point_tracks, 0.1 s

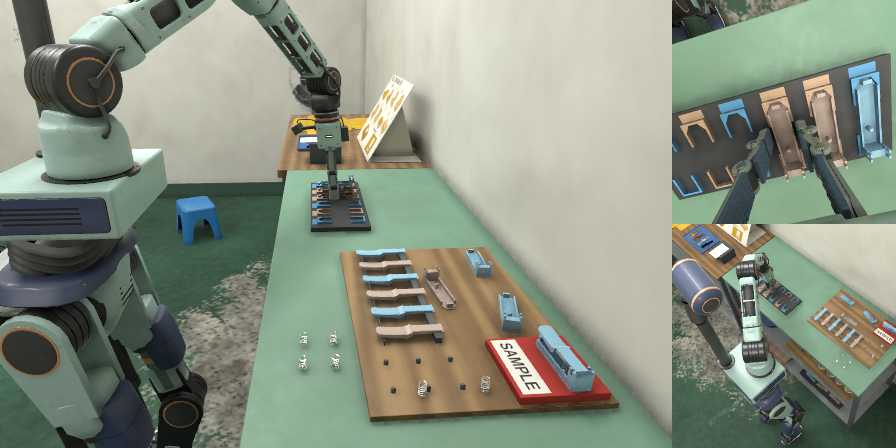R -6 -93 1280, 9 92 37, -4 -37 93, 35. Base. Camera 435, 0 -93 -38
0: (328.6, 144.1, 1.236)
1: (333.1, 191.4, 1.255)
2: (332.4, 185.3, 1.306)
base: (0.000, 0.000, 0.000)

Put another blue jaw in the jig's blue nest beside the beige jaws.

0: (328.5, 138.7, 1.230)
1: (333.1, 186.3, 1.249)
2: (332.3, 180.3, 1.300)
